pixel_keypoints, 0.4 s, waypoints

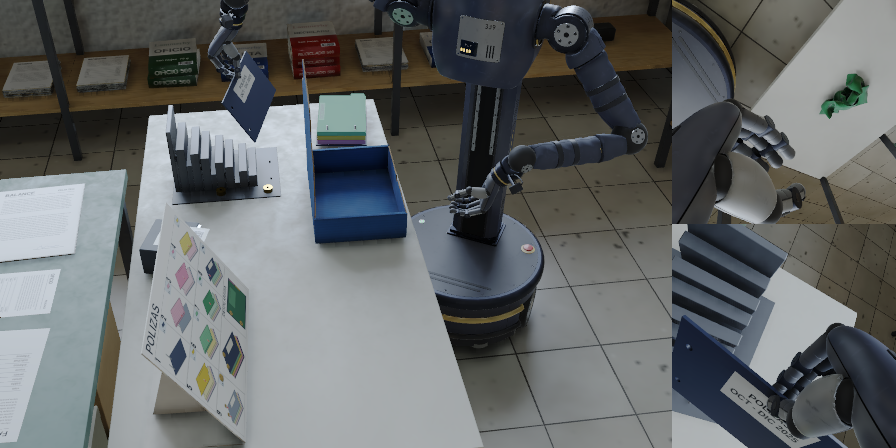R -271 -398 2118, 40 75 53, -91 28 29, 0, tips 16 39 124, 18 53 126, 4 51 125, -12 49 121, -27 48 109. L 322 -56 2171, -97 12 21, -22 -78 -59, 24, tips 15 -28 124, 21 -66 125, 4 -66 125, -12 -67 122, -28 -69 109. Base. Camera 2046, -2 -78 -62

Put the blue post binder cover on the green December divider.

R395236540428279531423285533t501527487i501481491m501493496r500499499l500501500 L660460500615457499617480501t500500500i500500500m500500500r500500500l500500500 B500500500
